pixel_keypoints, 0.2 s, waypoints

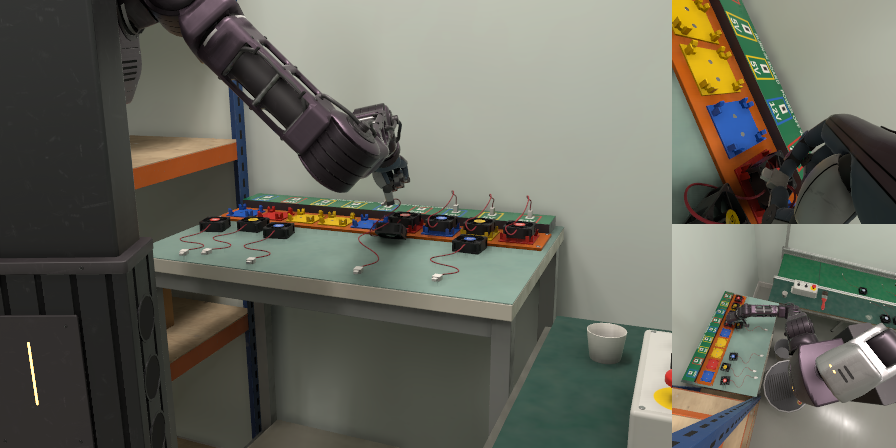R 107 -38 1374, 28 91 30, 7 -33 94, 3, tips 15 28 90, 16 49 92, 5 38 53, -9 35 47, -18 35 43. Base. Camera 379, -3 -97 -25

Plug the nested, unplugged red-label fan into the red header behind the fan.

R542381524565468521566463516t501508497i501492496m500500500r500500500l500500500 B500500500
